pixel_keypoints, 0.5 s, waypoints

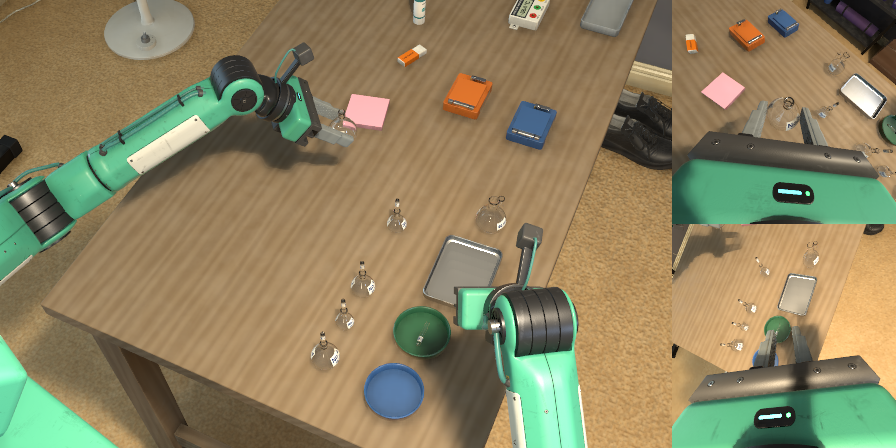R 193 98 1097, -11 -4 99, 99 1 11, 24. L 8 -162 1376, 76 23 61, 23 78 -58, 48. Camera 1155, -5 -59 -80

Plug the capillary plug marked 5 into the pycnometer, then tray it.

R603568585581609572611620562 L447320500507374501499335499
